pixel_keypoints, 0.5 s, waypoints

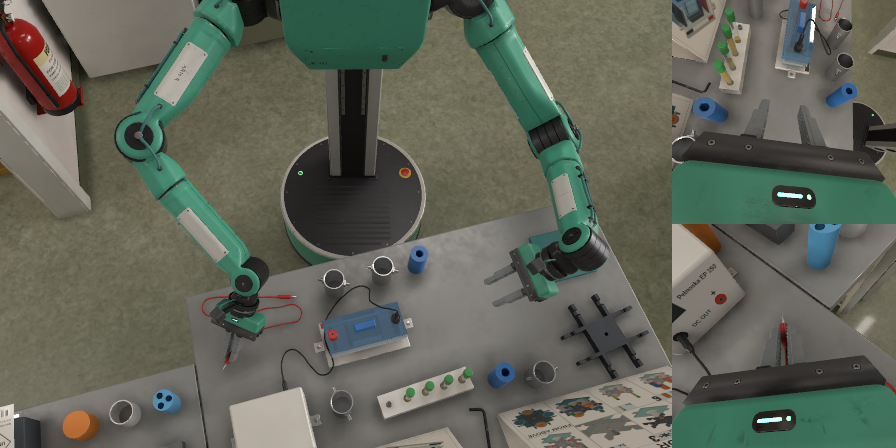R -246 302 1325, -28 90 34, -91 -36 20, 10. L 341 145 1227, -66 47 58, -25 -87 42, 40. Camera 1361, -2 -44 -90

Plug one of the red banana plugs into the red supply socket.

R396650487409718487401721482 L705563500
